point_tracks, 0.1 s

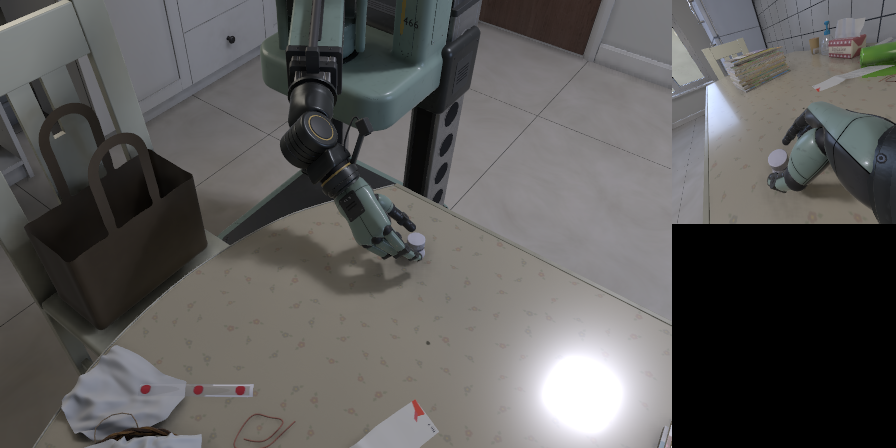R 123 27 982, 73 44 52, 6 72 -69, 31, tips 15 14 124, 15 77 126, 6 43 74, -10 40 66. Camera 759, 1 -70 -72
0: (357.8, 206.4, 0.920)
1: (408.5, 228.4, 1.000)
2: (413.3, 251.7, 0.964)
3: (0.015, 0.014, 0.124)
4: (0.015, 0.077, 0.126)
5: (0.006, 0.043, 0.074)
6: (-0.010, 0.040, 0.066)

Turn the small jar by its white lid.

0: (361.2, 208.7, 0.924)
1: (411.8, 230.4, 1.004)
2: (416.4, 253.8, 0.968)
3: (0.015, 0.015, 0.124)
4: (0.015, 0.079, 0.125)
5: (0.006, 0.043, 0.075)
